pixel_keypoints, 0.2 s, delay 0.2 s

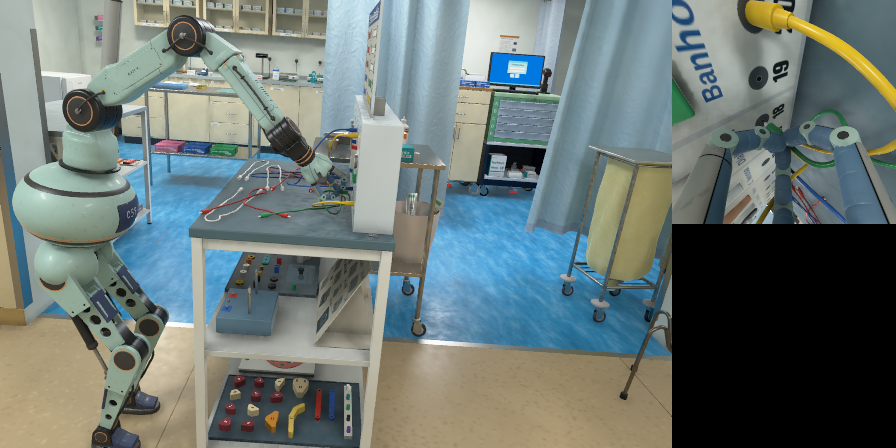R 9 -96 1505, 60 58 56, -79 29 54, 2, tips 0 -6 131, 10 2 133, -9 4 134. Base. Camera 1336, 7 -94 -33

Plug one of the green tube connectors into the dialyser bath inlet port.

R480413506507451505503452502t500505497i487496491m513494491 B500500500
